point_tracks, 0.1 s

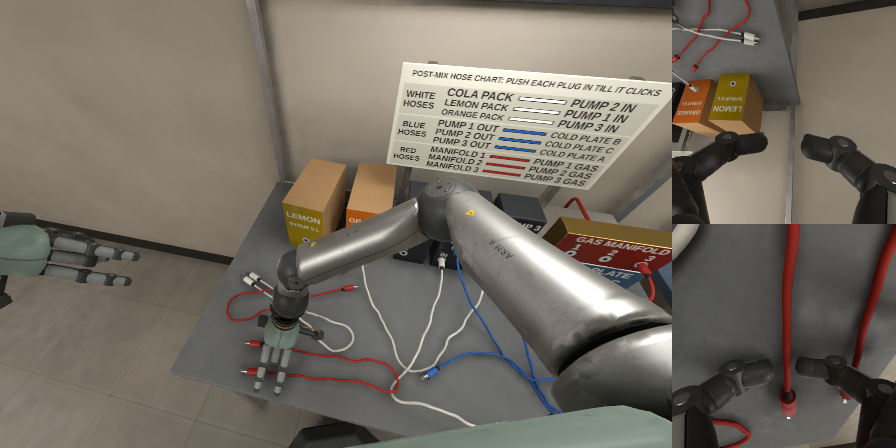R -150 316 704, -25 72 65, -8 65 -75, 16, tips 0 -17 128, 23 102 129, 0 17 130, -23 102 130. L -438 42 507, 31 6 95, -88 -35 32, 26, tips 0 23 129, 23 -102 129, 0 -21 130, -23 -103 129. Base. Camera 738, 0 -67 -74
0: (282.6, 323.5, 0.626)
1: (278.3, 339.2, 0.717)
2: (275.0, 353.1, 0.690)
3: (0.000, -0.017, 0.128)
4: (0.023, 0.102, 0.129)
5: (0.000, 0.017, 0.130)
6: (-0.023, 0.102, 0.130)
10: (4.0, 247.1, 0.393)
11: (91.2, 241.1, 0.514)
12: (106.2, 250.3, 0.500)
13: (0.000, 0.023, 0.129)
14: (0.023, -0.102, 0.129)
15: (0.000, -0.021, 0.130)
16: (-0.023, -0.103, 0.129)
base: (0.000, 0.000, 0.000)

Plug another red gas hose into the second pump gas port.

0: (278.2, 323.9, 0.628)
1: (273.6, 338.1, 0.721)
2: (269.9, 353.0, 0.692)
3: (0.000, -0.019, 0.130)
4: (0.023, 0.102, 0.130)
5: (0.000, 0.016, 0.130)
10: (4.3, 246.9, 0.393)
11: (91.3, 240.9, 0.514)
12: (106.5, 250.1, 0.500)
14: (0.023, -0.102, 0.130)
16: (-0.023, -0.102, 0.129)
